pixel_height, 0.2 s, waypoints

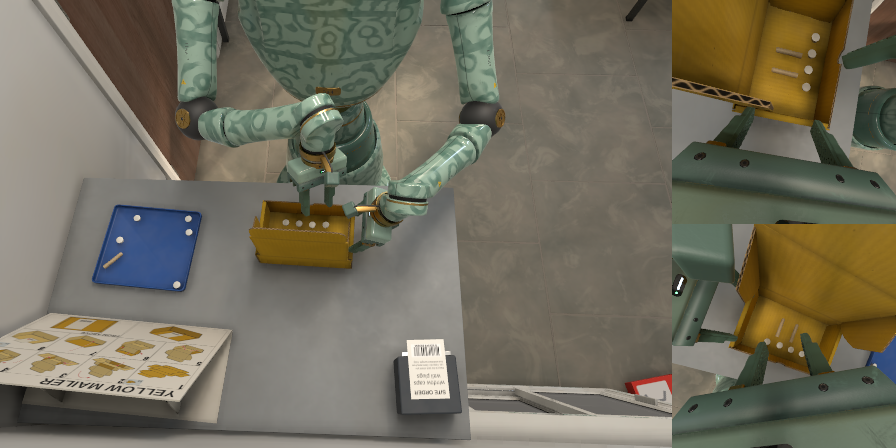R -47 873 396, -4 92 -40, -84 -25 -49, 46. L 37 953 368, -44 90 3, 7 0 100, 79. Base. Camera 1029, -1 93 37, 100 1 0

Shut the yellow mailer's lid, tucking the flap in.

R316202173495484507508 L354231063501500498501 B500500500
